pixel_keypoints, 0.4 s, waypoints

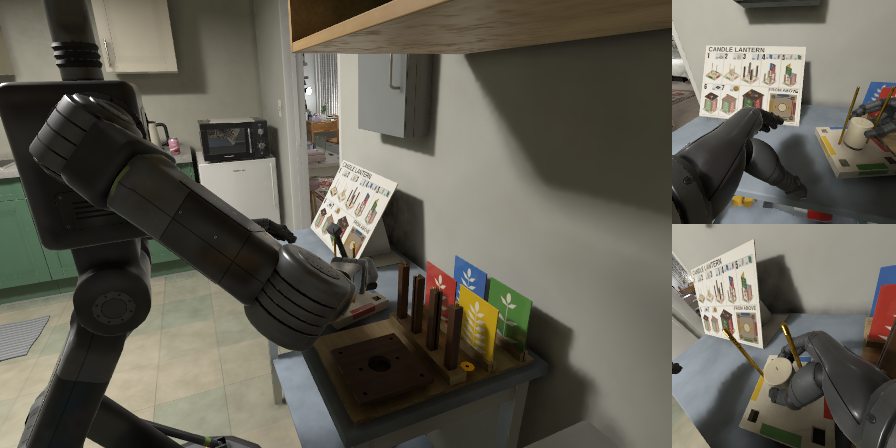R 25 130 951, -43 33 84, 84 -20 50, 43, tips 15 17 124, 24 75 125, 6 75 126, -10 43 56, -22 42 51. L -163 72 1055, 66 75 -2, -63 53 -57, 96, tips 15 12 123, 21 -106 124, 4 -106 125, -13 -107 122, -28 -104 102. Base. Camera 540, -2 -94 -35

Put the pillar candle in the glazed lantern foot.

R532563505501585508517577500t501514498i499493499m500493498r500500500l500500500 L414489500426555500456520500 B500500500
